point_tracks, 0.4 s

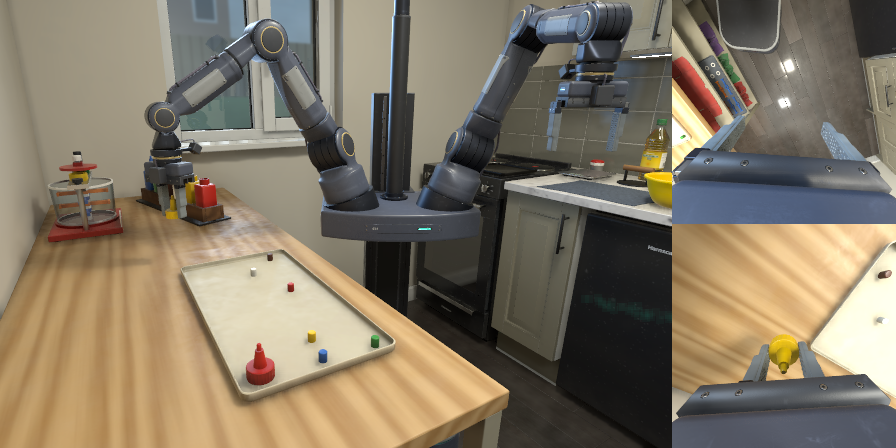R -395 -30 1000, 1 96 29, 91 11 -39, 40. L 496 -159 826, 0 96 30, 100 0 0, 110. Base. Camera 395, 0 -96 -29
0: (166.8, 161.5, 0.965)
1: (164.0, 209.4, 1.012)
2: (182.5, 211.9, 0.988)
10: (592.3, 81.0, 0.790)
11: (613.5, 144.0, 0.826)
12: (549.0, 144.0, 0.826)
base: (0.000, 0.000, 0.000)

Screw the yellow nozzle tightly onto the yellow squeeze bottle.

0: (159.8, 144.2, 1.060)
1: (156.0, 189.5, 1.096)
2: (174.7, 189.7, 1.094)
10: (592.4, 81.0, 0.790)
11: (613.6, 144.0, 0.826)
12: (549.0, 144.0, 0.826)
